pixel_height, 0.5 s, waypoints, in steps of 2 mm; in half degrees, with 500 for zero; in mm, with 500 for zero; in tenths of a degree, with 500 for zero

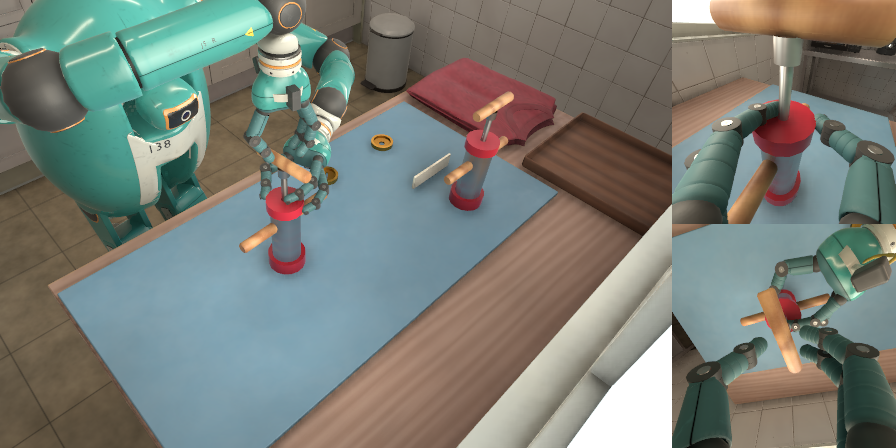R -65 534 654, -1 100 -2, 84 2 55, 34, tips 0 -26 145, 12 24 146, -12 25 146. L -65 645 656, -31 21 -93, -95 0 32, 45, tips 0 38 145, 12 -9 148, -12 -39 146. Base. Camera 1683, 3 73 68, 100 -4 0

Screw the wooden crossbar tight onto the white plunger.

R283158565500469500501t500499500i500499500m500500500 L285197519499500500485t500474494i500528481m500524496 B500500500
